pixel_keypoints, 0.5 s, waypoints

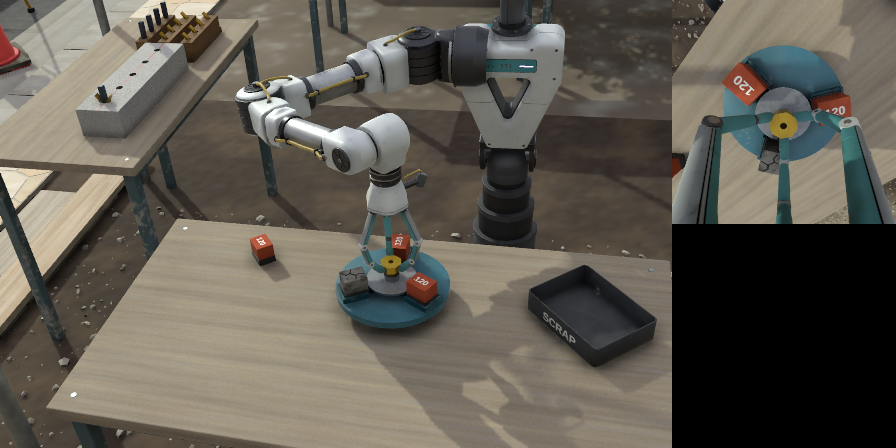R 111 80 1613, 9 81 58, 2 58 -81, 33, tips 0 -23 197, 20 11 198, -19 11 198. Base. Camera 1125, -9 -80 -59

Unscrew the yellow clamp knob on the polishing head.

R551485499548545501560569499t500496500i502502500m497501501 B500501500
